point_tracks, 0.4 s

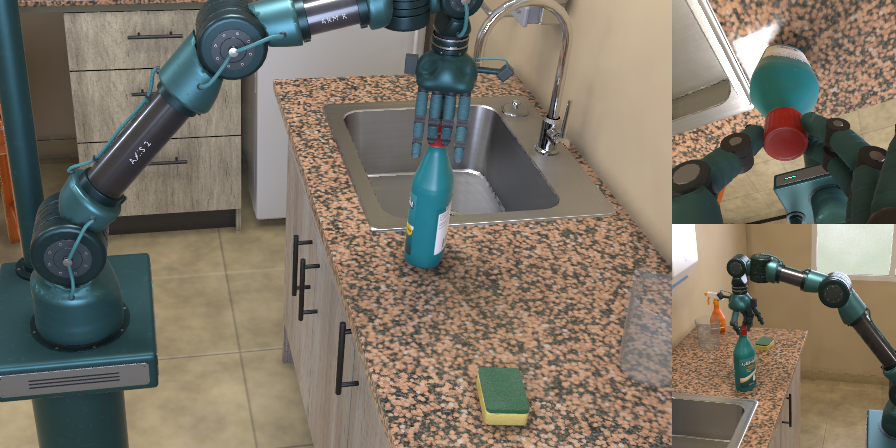R 177 -160 1690, -5 84 54, -14 54 -83, 26, tips 0 -24 143, 35 88 140, 12 20 146, -12 21 146, -35 88 140. Camera 1050, 5 -83 -55
0: (446.4, 63.7, 1.624)
1: (439.4, 122.8, 1.709)
2: (438.1, 135.1, 1.670)
3: (0.000, -0.024, 0.143)
4: (0.035, 0.088, 0.140)
5: (0.012, 0.020, 0.146)
6: (-0.012, 0.021, 0.146)
7: (-0.035, 0.088, 0.140)

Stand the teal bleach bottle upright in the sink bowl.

0: (446.7, 43.5, 1.627)
1: (438.8, 105.0, 1.706)
2: (438.6, 113.2, 1.680)
3: (0.000, -0.003, 0.135)
4: (0.035, 0.088, 0.141)
5: (0.012, 0.003, 0.140)
6: (-0.012, 0.004, 0.140)
7: (-0.035, 0.088, 0.141)
